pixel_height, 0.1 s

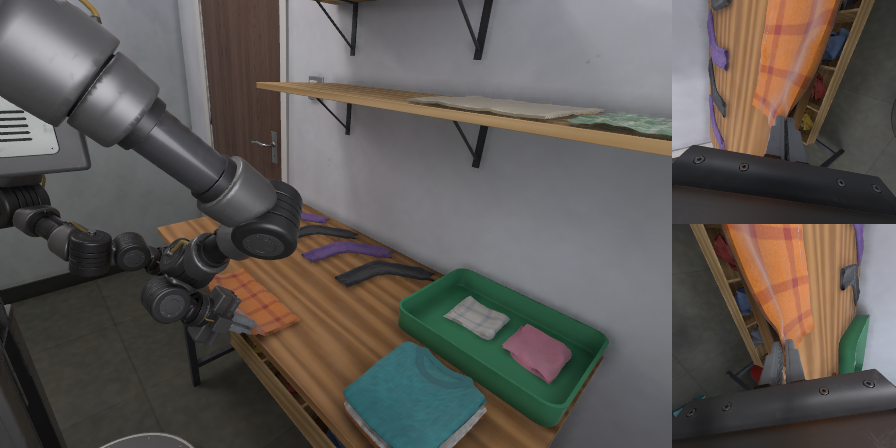R -170 556 639, 62 65 43, 49 -76 43, 6. L -332 556 822, 58 65 48, -49 76 -43, 2. Base. Camera 585, 2 41 91, 100 -5 0

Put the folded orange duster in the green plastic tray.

R249320043499500501501 L204273043498501500498 B500500500
